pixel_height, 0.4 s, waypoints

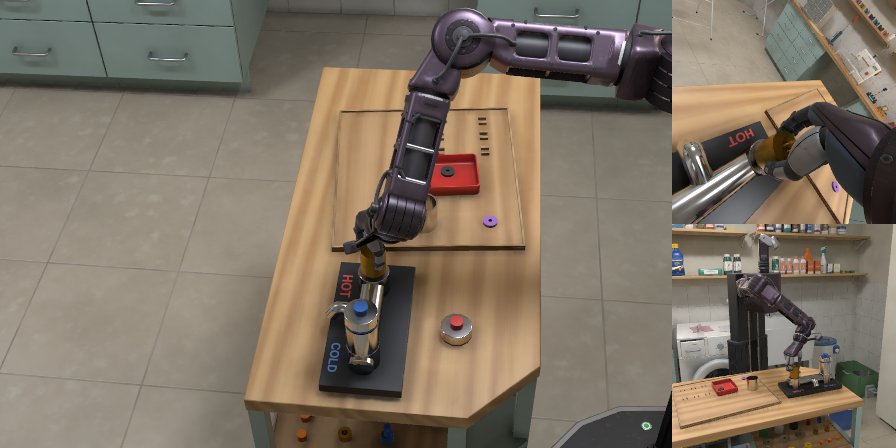R -11 1214 1113, 0 100 0, -33 0 94, 37, tips 13 13 105, 20 62 105, 5 63 106, -8 36 47, -18 35 43. Base. Camera 1319, -4 72 70, 100 6 0

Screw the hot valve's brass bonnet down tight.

R371253105500500500515t500495500i500509500m500509500r500499503l500499503 B500500500
